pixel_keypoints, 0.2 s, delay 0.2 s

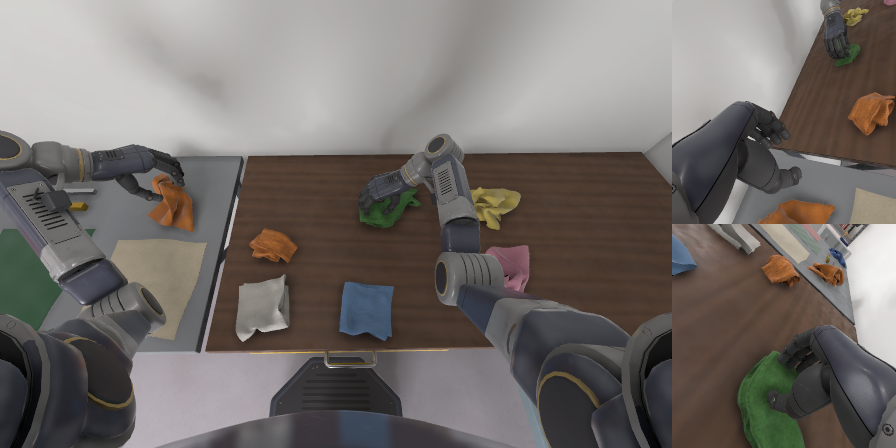R 116 -36 780, -10 55 83, -99 1 -12, 39, tips 15 20 124, 21 74 125, 4 74 125, -13 75 122, -28 77 109. L -371 -78 605, 19 39 90, -75 65 -12, 40, tips 15 -19 125, 21 -74 126, 4 -75 125, -12 -75 122, -28 -77 109. Base. Head 0 57. Camera 1471, 0 -54 -84

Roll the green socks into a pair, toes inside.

R549442513551483512528483511t500500500i500500500m500500500r500500500l500500500 L283395500322457501342434499t500500500i500500500m500500500r500499500l500499500
